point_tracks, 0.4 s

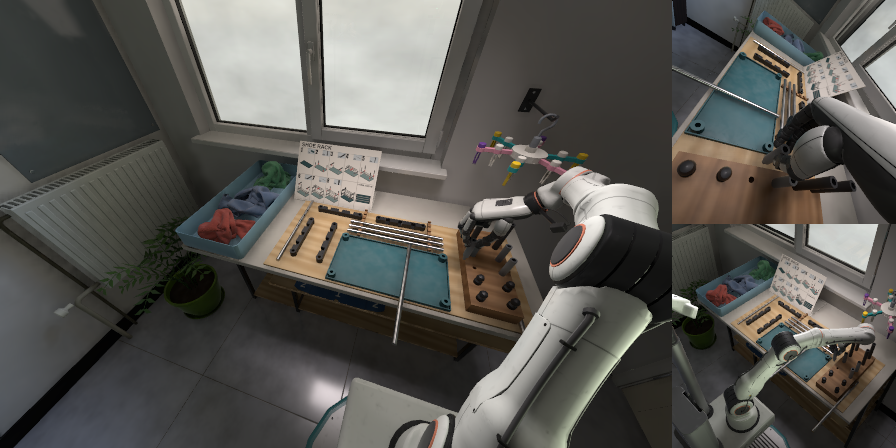R 475 62 767, 1 74 68, -84 -37 41, 10, tips 21 52 176, 34 83 178, 8 84 177, -14 58 84, -30 58 76. Base. Camera 731, 0 -73 -68
0: (489.8, 214.6, 0.686)
1: (478.5, 243.0, 0.761)
2: (468.8, 239.5, 0.773)
3: (0.021, 0.052, 0.176)
4: (0.034, 0.083, 0.178)
5: (0.008, 0.084, 0.177)
6: (-0.014, 0.058, 0.084)
7: (-0.030, 0.058, 0.076)
base: (0.000, 0.000, 0.000)

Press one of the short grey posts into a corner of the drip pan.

0: (466.3, 209.7, 0.725)
1: (456.0, 236.7, 0.802)
2: (450.3, 234.2, 0.811)
3: (0.023, 0.066, 0.172)
4: (0.032, 0.075, 0.175)
5: (0.008, 0.077, 0.175)
6: (-0.015, 0.059, 0.081)
7: (-0.030, 0.059, 0.072)
